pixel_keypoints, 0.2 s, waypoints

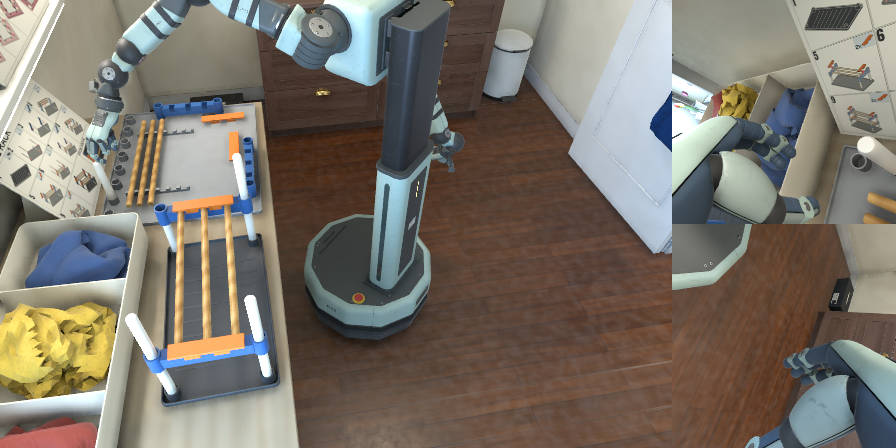R 410 -238 1971, 43 32 85, -85 -16 49, 81, tips 13 -10 103, 18 89 104, 3 90 105, -11 90 102. L -590 -183 1290, 1 68 74, 39 -68 62, 38, tips 12 -14 105, 20 -65 105, 5 -65 105, -8 -34 56. Base. Camera 1854, 0 -67 -74

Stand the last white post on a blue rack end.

R594389500614411500590407500 L239340525265388520249403527t500500500i500501500m500500500r500500499 B500500500
